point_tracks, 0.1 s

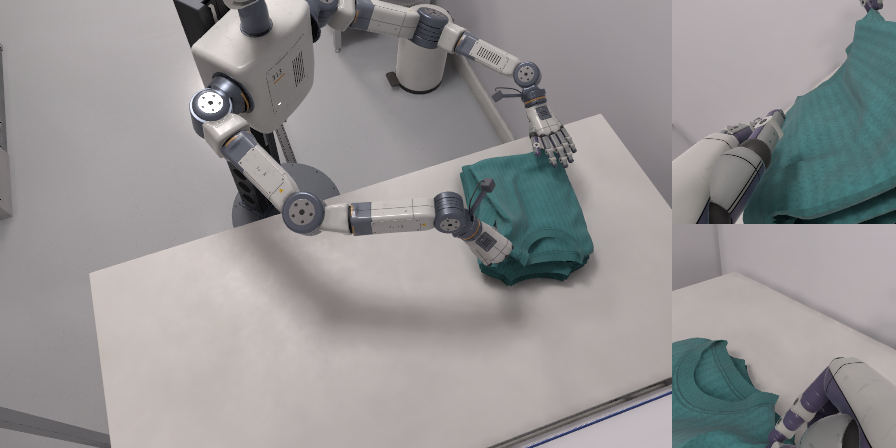R 406 50 1300, 41 10 91, 66 65 -37, 0, tips 15 37 125, 17 50 125, 6 45 63, -10 43 56, -22 41 51. L 576 -196 1498, 16 79 59, -24 -54 80, 29, tips 55 -104 74, 27 -142 99, 4 -153 102, -18 -145 98, -40 -123 85. Base. Camera 1333, -4 -46 -89
0: (493.5, 240.3, 1.191)
1: (496.9, 240.8, 1.303)
2: (503.2, 246.2, 1.296)
3: (0.015, 0.037, 0.125)
4: (0.017, 0.050, 0.125)
5: (0.006, 0.045, 0.063)
6: (-0.010, 0.043, 0.056)
7: (-0.022, 0.041, 0.051)
10: (540.8, 115.1, 1.427)
11: (533.3, 150.0, 1.517)
12: (542.8, 157.6, 1.478)
13: (0.055, -0.104, 0.074)
14: (0.027, -0.142, 0.099)
15: (0.004, -0.153, 0.102)
16: (-0.018, -0.145, 0.098)
17: (-0.040, -0.123, 0.085)
base: (0.000, 0.000, 0.000)

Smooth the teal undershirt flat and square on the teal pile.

0: (494.9, 240.5, 1.180)
1: (497.1, 240.4, 1.294)
2: (503.8, 245.7, 1.287)
3: (0.017, 0.059, 0.117)
4: (0.021, 0.030, 0.116)
6: (-0.010, 0.044, 0.055)
7: (-0.021, 0.041, 0.051)
10: (540.8, 115.1, 1.427)
11: (533.4, 150.0, 1.517)
12: (542.8, 157.5, 1.478)
14: (0.027, -0.144, 0.097)
16: (-0.018, -0.145, 0.097)
17: (-0.040, -0.122, 0.086)
